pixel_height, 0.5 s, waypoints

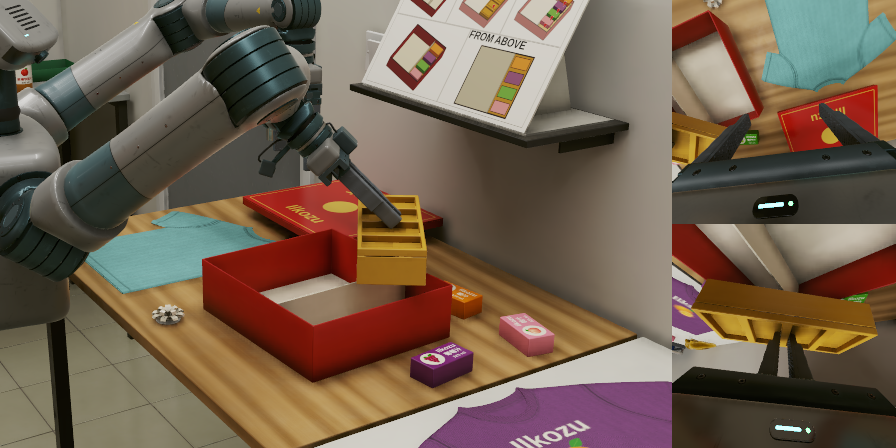R 97 534 1553, 71 70 -1, 3 -1 100, 14. L -65 502 1797, 0 100 0, -43 0 90, 128. Base. Camera 714, 1 33 94, 100 -2 0

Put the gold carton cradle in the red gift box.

R367232175500574501495 L294152212500500500500
